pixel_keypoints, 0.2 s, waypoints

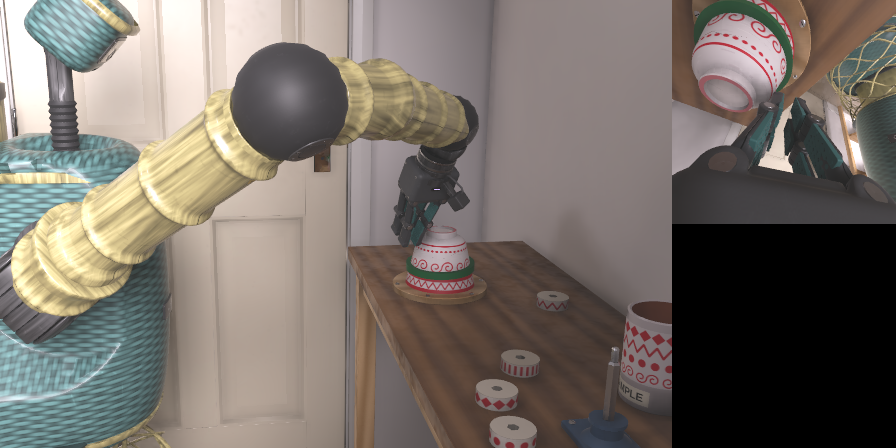R 127 11 1320, -23 73 64, -91 9 -42, 13. Camera 459, 0 -97 -25

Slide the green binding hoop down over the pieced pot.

R591423498581500499561504498
